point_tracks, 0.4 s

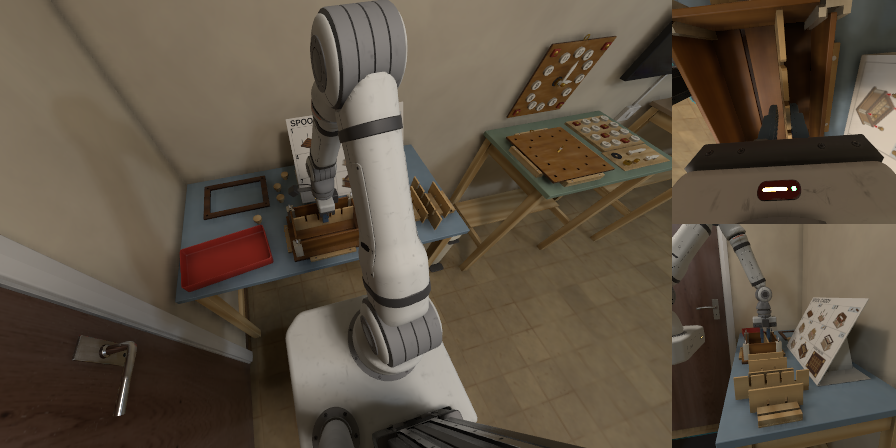R -39 -26 839, 0 57 82, -26 -80 55, 17. Base. Camera 738, 0 -56 -83
0: (322.0, 191.8, 0.740)
1: (324.8, 219.5, 0.828)
2: (322.3, 211.2, 0.849)
base: (0.000, 0.000, 0.000)

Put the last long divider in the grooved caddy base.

0: (322.6, 181.2, 0.703)
1: (325.4, 211.3, 0.792)
2: (323.0, 202.8, 0.812)
